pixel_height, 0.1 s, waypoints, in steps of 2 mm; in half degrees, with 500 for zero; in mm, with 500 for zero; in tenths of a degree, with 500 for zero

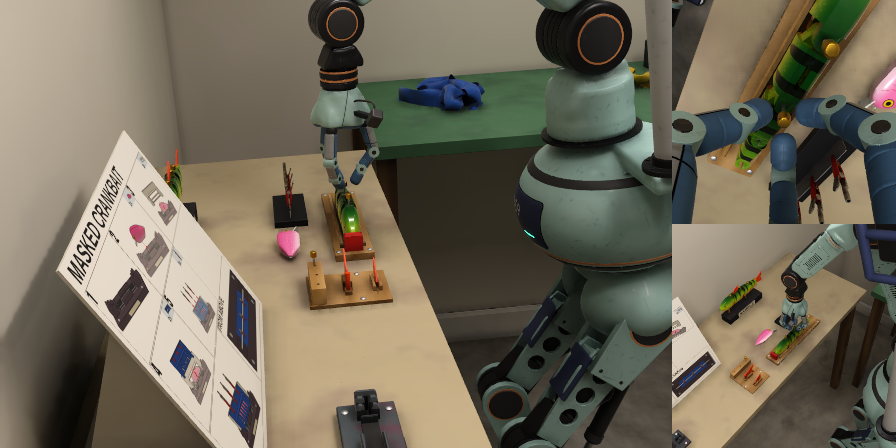R -14 470 1358, 0 100 -1, -100 0 -10, 18, tips 0 -17 146, 15 9 146, -15 8 146. Base. Camera 1398, -2 38 93, 100 6 0

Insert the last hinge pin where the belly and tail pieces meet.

R336165479501500499501t500501500i501500500m499501500 B500500500
